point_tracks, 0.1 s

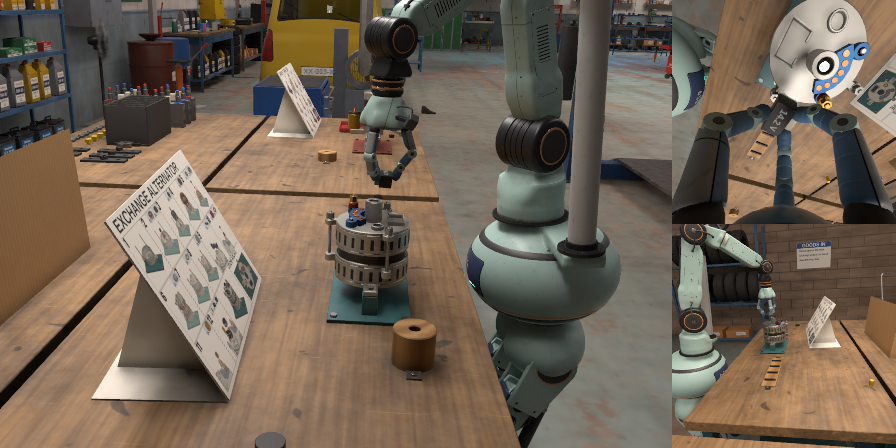R 89 -99 1249, -4 94 33, -100 -6 4, 27, tips 0 -25 147, 17 10 145, -16 10 146. Base. Camera 536, 3 -95 -32
0: (385.1, 109.5, 1.209)
1: (393.1, 172.4, 1.248)
2: (368.8, 171.0, 1.250)
3: (0.000, -0.025, 0.147)
4: (0.017, 0.010, 0.145)
5: (-0.016, 0.010, 0.146)
base: (0.000, 0.000, 0.000)

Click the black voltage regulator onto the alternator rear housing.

0: (393.3, 105.4, 1.160)
1: (397.6, 170.9, 1.198)
2: (380.5, 170.0, 1.200)
3: (0.000, -0.015, 0.143)
4: (0.016, 0.003, 0.143)
5: (-0.014, 0.002, 0.143)
